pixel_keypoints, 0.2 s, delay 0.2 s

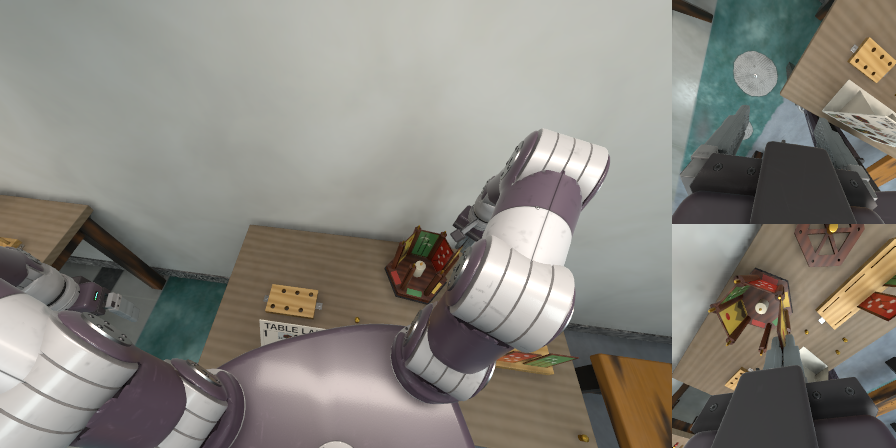R 350 59 791, 0 56 83, 71 59 -40, 6. L -480 199 600, 1 57 82, 98 -17 11, 94. Base. Camera 1015, 0 -56 -83

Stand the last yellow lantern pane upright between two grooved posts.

R631519589613547576618553581 L227610501 B500500500
